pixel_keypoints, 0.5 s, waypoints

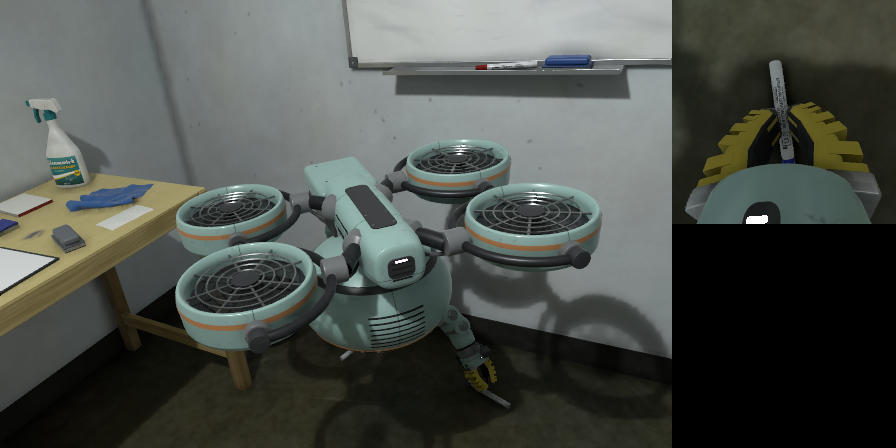R 442 469 1708, 46 89 -5, -77 37 -51, 9. Camera 1273, -13 -89 -44

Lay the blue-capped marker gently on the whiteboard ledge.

R632682501657729505645744497
